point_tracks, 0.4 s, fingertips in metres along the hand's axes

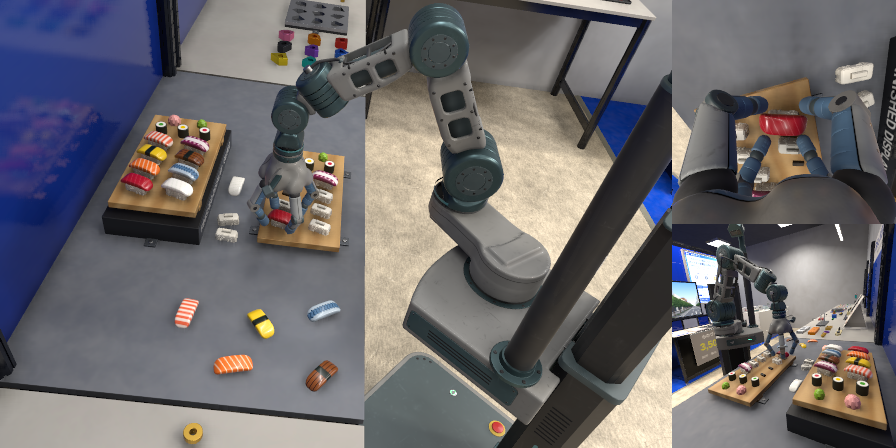R -117 -20 1194, -13 74 66, -45 -64 62, 62, tips 0 -41 157, 40 0 157, 0 40 157, -41 0 157. Base. Camera 1660, 13 -73 -67
0: (285.3, 169.6, 1.114)
1: (288.9, 225.8, 1.169)
2: (274.1, 202.1, 1.219)
3 thumb: (0.000, -0.041, 0.157)
4 index: (0.040, 0.000, 0.157)
5 middle: (0.000, 0.040, 0.157)
6 ring: (-0.041, 0.000, 0.157)
base: (0.000, 0.000, 0.000)

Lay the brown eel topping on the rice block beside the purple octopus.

0: (288.9, 166.4, 1.081)
1: (293.6, 224.2, 1.136)
2: (275.9, 200.4, 1.185)
4 index: (0.041, 0.000, 0.157)
